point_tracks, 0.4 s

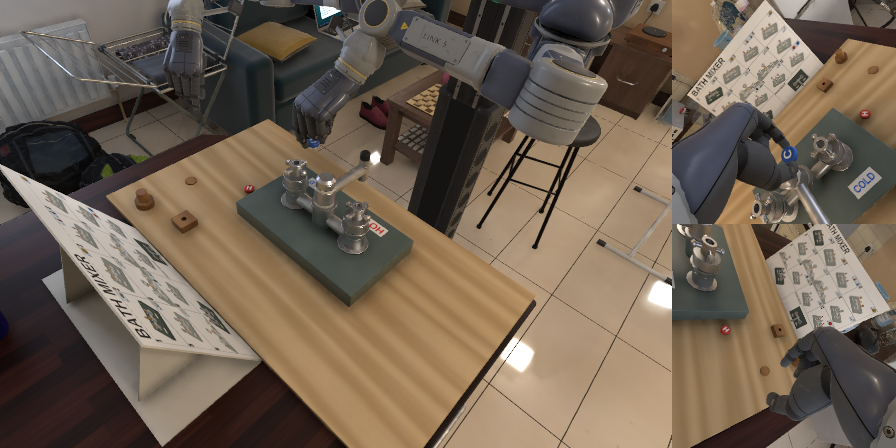R -304 -276 948, -7 69 72, 3 73 -69, 24, tips 15 20 125, 15 74 126, 7 43 74, -10 40 66, -22 39 59. L -43 -159 804, -9 69 72, 85 -33 42, 9, tips 15 -30 124, 15 -63 125, 7 -45 62, -10 -42 56, -22 -42 51. Base. Camera 713, 7 -68 -73
0: (188.4, 45.7, 0.861)
1: (200.0, 93.8, 0.963)
2: (196.3, 104.3, 0.932)
3: (0.015, 0.020, 0.125)
4: (0.015, 0.074, 0.126)
5: (0.007, 0.043, 0.074)
6: (-0.010, 0.040, 0.066)
7: (-0.022, 0.039, 0.059)
10: (315.6, 79.5, 0.718)
11: (318.9, 136.8, 0.811)
12: (305.4, 140.7, 0.798)
13: (0.015, -0.030, 0.124)
14: (0.015, -0.063, 0.125)
15: (0.007, -0.045, 0.062)
16: (-0.010, -0.042, 0.056)
17: (-0.022, -0.042, 0.051)
base: (0.000, 0.000, 0.000)

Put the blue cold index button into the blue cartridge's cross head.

0: (188.6, 45.8, 0.860)
1: (200.1, 93.9, 0.962)
2: (196.3, 104.4, 0.932)
5: (0.007, 0.044, 0.074)
7: (-0.021, 0.040, 0.059)
10: (298.3, 90.1, 0.756)
11: (300.7, 144.5, 0.846)
12: (291.8, 147.0, 0.838)
13: (0.016, -0.042, 0.121)
14: (0.017, -0.051, 0.122)
15: (0.007, -0.044, 0.063)
16: (-0.010, -0.042, 0.057)
17: (-0.021, -0.042, 0.051)
